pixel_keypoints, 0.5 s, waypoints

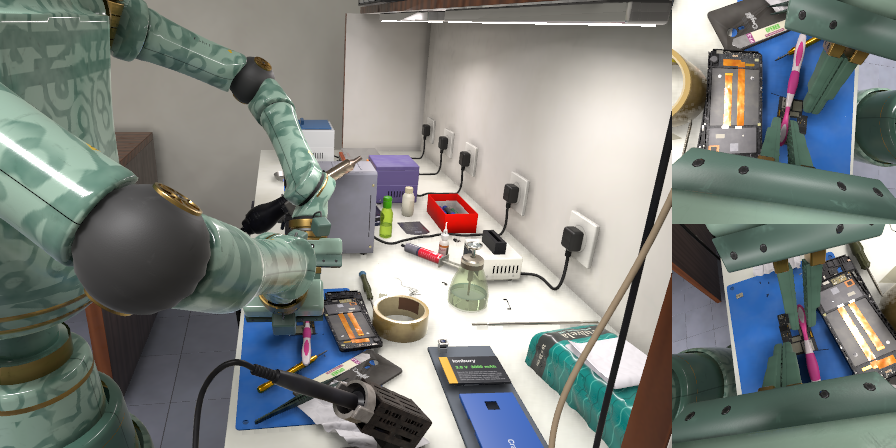R -78 161 825, -4 53 85, 100 -1 5, 0. L -47 145 866, -1 99 -13, -100 -2 -5, 11. Base. Camera 1234, 2 -93 -37

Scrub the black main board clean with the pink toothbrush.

R447605502444650501459650502 L473525494466631494478632493 B500500500
